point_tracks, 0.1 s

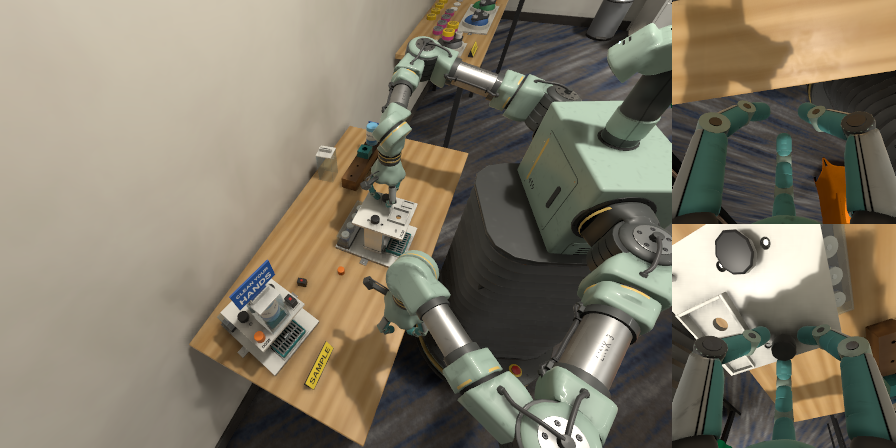R 152 -81 952, 7 61 79, -20 -77 61, 34, tips 0 -25 147, 22 12 147, -22 12 147. L 153 237 745, 7 61 79, 9 -79 60, 34, tips 0 25 147, 22 -12 147, -22 -13 147. Base. Camera 884, -7 -61 -79
0: (387.6, 166.6, 0.857)
1: (387.8, 202.7, 0.936)
2: (382.5, 189.9, 0.968)
3: (0.000, -0.025, 0.147)
4: (0.022, 0.012, 0.147)
5: (-0.022, 0.012, 0.147)
10: (404.7, 302.0, 0.650)
11: (399.3, 311.7, 0.761)
12: (400.0, 334.1, 0.728)
13: (0.000, 0.025, 0.147)
14: (0.022, -0.012, 0.147)
15: (-0.022, -0.013, 0.147)
base: (0.000, 0.000, 0.000)

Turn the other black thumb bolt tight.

0: (387.5, 166.3, 0.858)
1: (392.4, 199.9, 0.941)
2: (377.7, 192.1, 0.965)
5: (-0.022, 0.013, 0.147)
10: (404.7, 302.1, 0.650)
11: (399.3, 311.7, 0.761)
12: (400.0, 334.2, 0.728)
